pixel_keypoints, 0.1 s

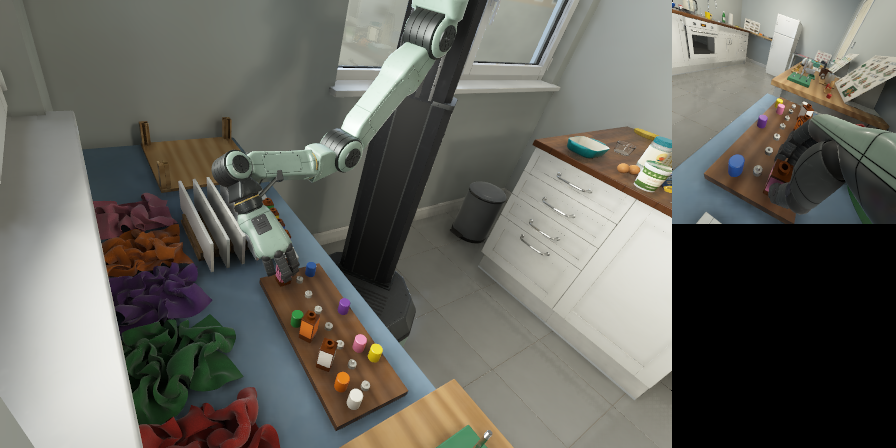R -126 103 912, 10 72 68, 51 55 -66, 28, tips 20 31 149, 31 78 150, 8 78 150, -13 48 79. Base. Camera 709, 17 -79 -58

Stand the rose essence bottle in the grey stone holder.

R437510500444556495451568506t500506499i499497499m500498499r500500499 B500500500
